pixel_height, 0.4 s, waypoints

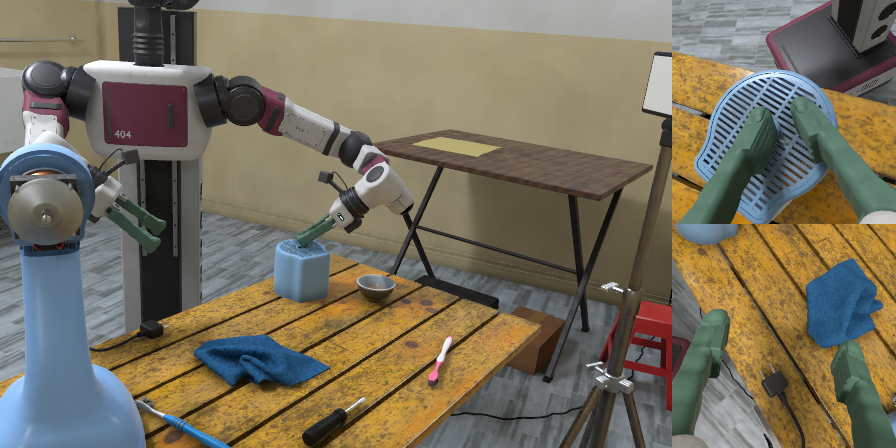R -299 379 1039, 76 64 12, 15 0 -99, 78. L -34 451 1274, -74 67 10, 14 0 99, 13. Camera 568, 2 31 95, 100 -7 0

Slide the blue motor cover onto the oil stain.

R152233189500500500500 L266257113500444500501
